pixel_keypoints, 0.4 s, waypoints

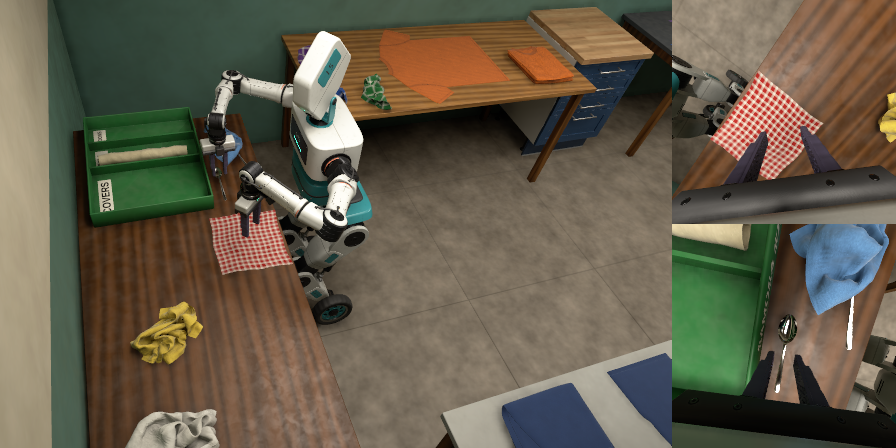R -480 -216 2183, -12 66 74, 92 -20 33, 36. L -299 10 1861, -13 66 74, -43 64 -64, 60. Base. Camera 1606, 12 -66 -74

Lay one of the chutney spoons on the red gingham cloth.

R383402508380436508390433506 L415468500 B500500500
